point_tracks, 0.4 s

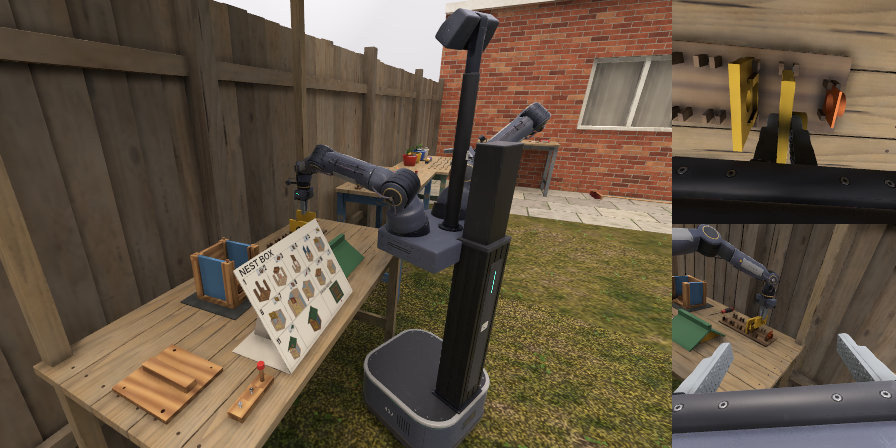R 566 -335 1573, -100 6 4, -1 -65 76, 110. L -160 -63 1610, -1 94 35, 46 -31 83, 11. Base. Camera 641, 0 -94 -35
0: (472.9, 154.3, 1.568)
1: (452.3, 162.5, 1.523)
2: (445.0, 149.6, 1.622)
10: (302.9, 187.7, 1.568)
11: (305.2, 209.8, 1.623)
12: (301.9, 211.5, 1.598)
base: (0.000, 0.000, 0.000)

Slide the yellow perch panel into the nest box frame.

0: (473.0, 154.2, 1.568)
1: (452.4, 162.5, 1.523)
2: (445.0, 149.6, 1.621)
10: (306.8, 173.5, 1.490)
11: (308.6, 197.6, 1.541)
12: (306.4, 198.6, 1.524)
